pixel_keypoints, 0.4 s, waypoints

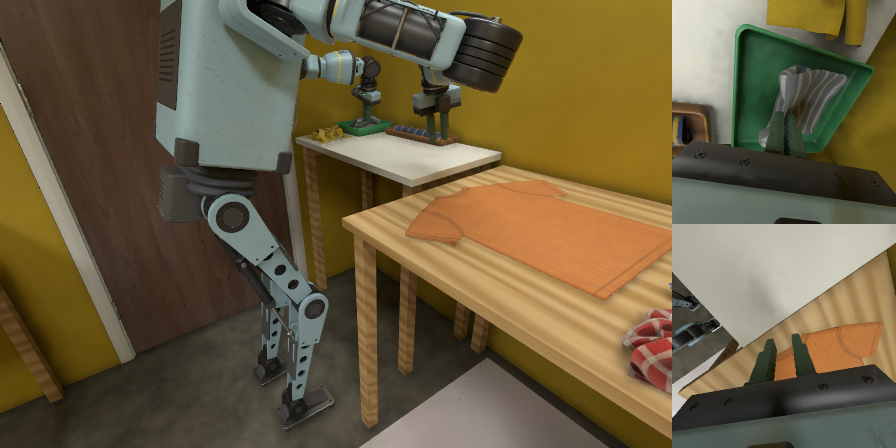R 277 -237 946, 21 83 52, 95 -29 9, 23. L 131 -459 1504, -1 74 68, -56 -56 61, 3. Base. Camera 1127, -6 -89 -44

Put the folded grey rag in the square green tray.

R598301500 L536307493530346497535351492 B500500500
